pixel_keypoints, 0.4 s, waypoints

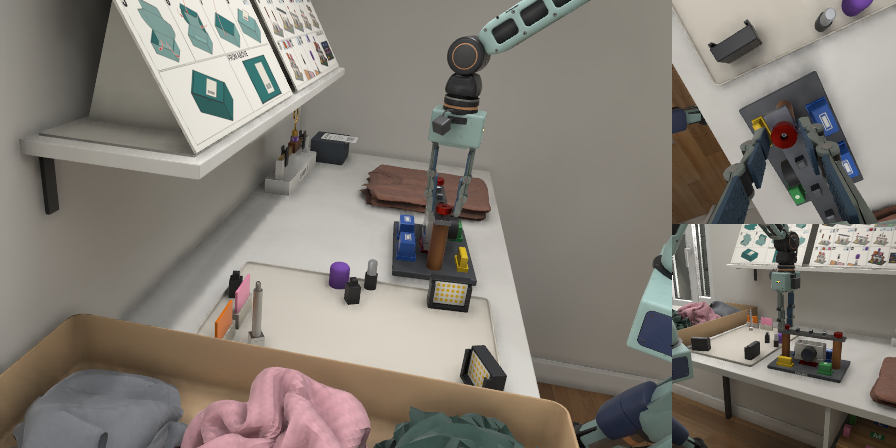R 214 -43 1118, -8 92 39, -95 -19 25, 39. Base. Camera 530, 9 -92 -38

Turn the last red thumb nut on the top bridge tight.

R617378499618463521596469478 B500500500
